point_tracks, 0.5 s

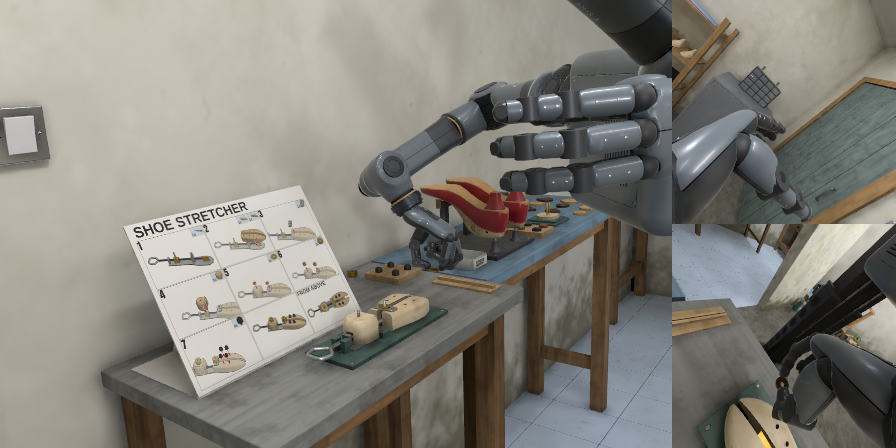R 198 94 1240, -2 98 21, 95 9 -30, 7, tips 17 29 108, 25 59 109, 6 45 65, -13 42 58. L 146 -77 469, -88 1 47, 45 -23 86, 96, tips 17 13 122, 29 -106 123, 6 -107 125, -18 -107 121. Base. Camera 465, -6 -97 -22
0: (438.0, 211.0, 1.216)
1: (428.0, 269.5, 1.244)
2: (441.4, 270.9, 1.236)
3: (0.017, 0.029, 0.108)
4: (0.025, 0.059, 0.109)
5: (0.006, 0.045, 0.065)
6: (-0.013, 0.042, 0.058)
10: (716.2, 104.9, 0.413)
11: (542.3, 114.3, 0.519)
12: (513.6, 128.6, 0.419)
13: (0.017, 0.013, 0.122)
14: (0.029, -0.106, 0.123)
15: (0.006, -0.107, 0.125)
16: (-0.018, -0.107, 0.121)
base: (0.000, 0.000, 0.000)

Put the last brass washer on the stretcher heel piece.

0: (410.5, 214.8, 1.166)
1: (400.6, 276.3, 1.190)
2: (410.7, 276.3, 1.193)
3: (0.017, 0.032, 0.106)
4: (0.024, 0.055, 0.107)
5: (0.006, 0.044, 0.066)
10: (715.5, 105.0, 0.413)
11: (541.8, 114.4, 0.519)
12: (513.0, 128.7, 0.419)
